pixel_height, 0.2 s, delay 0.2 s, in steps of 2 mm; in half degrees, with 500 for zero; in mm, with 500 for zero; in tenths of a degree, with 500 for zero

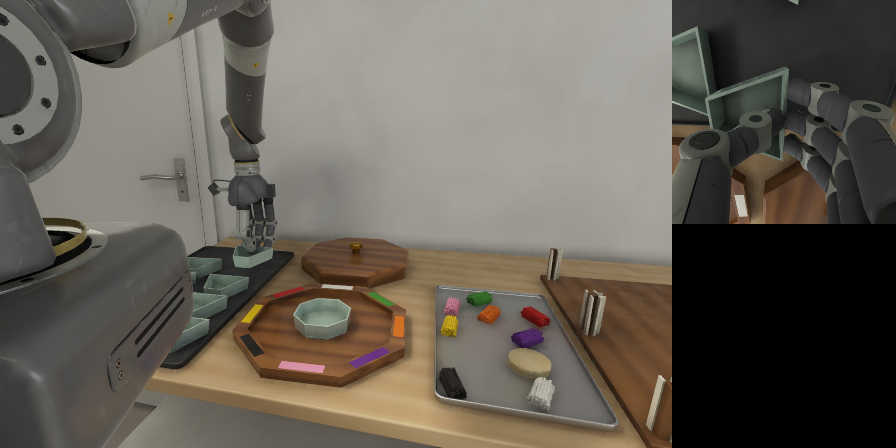R -209 293 868, 0 100 0, 24 0 97, 0, tips 0 -11 175, 30 9 177, 0 9 178, -30 9 177. Base. Camera 1193, -1 27 96, 100 2 0

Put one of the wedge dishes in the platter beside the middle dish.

R284246456499498501500t500525485i500487494m500485493r500486494 B500500500
